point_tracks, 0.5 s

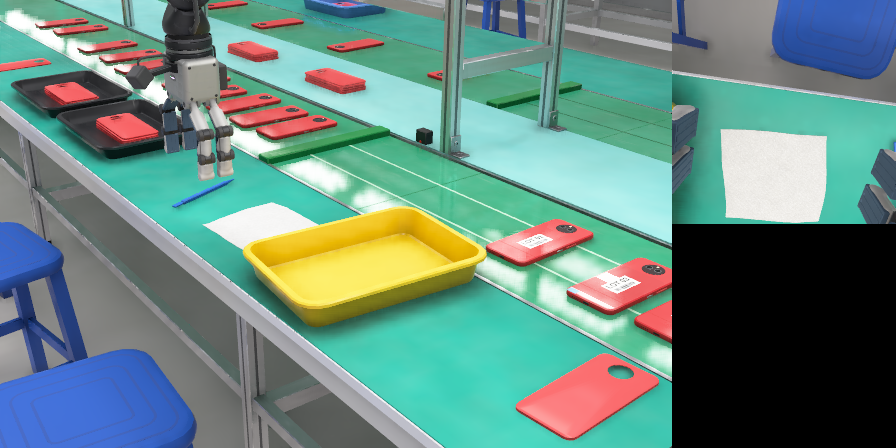R -199 -87 1241, 1 91 41, -50 -35 79, 120. Camera 1303, -1 -91 -41
0: (190.7, 80.6, 1.192)
1: (216.0, 177.3, 1.186)
2: (179.5, 148.5, 1.297)

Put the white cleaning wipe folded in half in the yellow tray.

0: (207.3, 94.1, 1.215)
1: (240.7, 186.9, 1.215)
2: (188.1, 161.9, 1.313)
